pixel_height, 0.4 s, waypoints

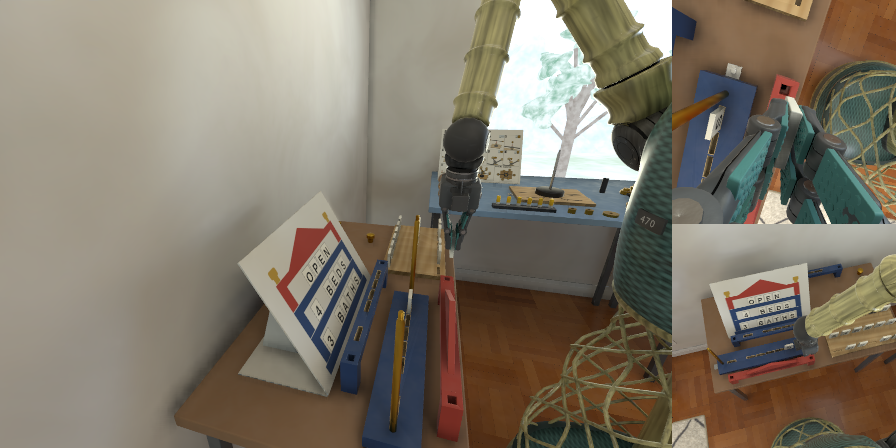R 270 329 680, 4 99 10, 96 -1 -28, 7. Camera 515, -1 39 92, 100 2 0

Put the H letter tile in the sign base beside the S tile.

R433257173499500500493
